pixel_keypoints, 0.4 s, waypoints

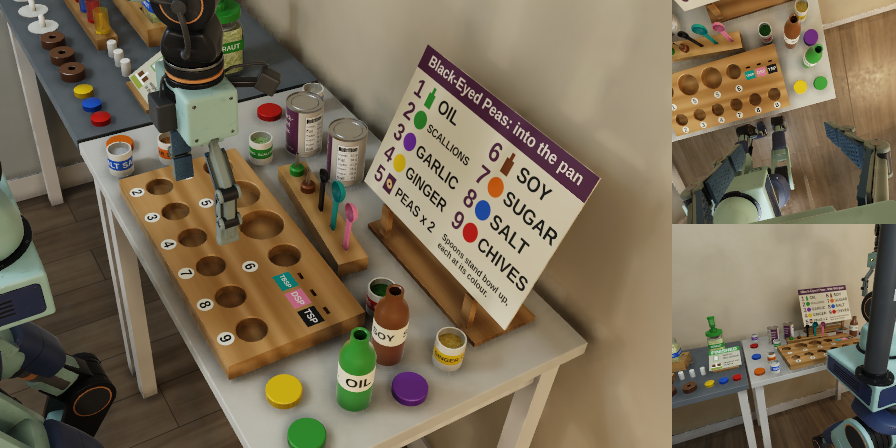R -162 -24 978, -5 76 65, 50 59 -64, 127. Base. Camera 951, 5 -75 -65

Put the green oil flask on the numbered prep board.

R428415525416501502443558547 B500500500
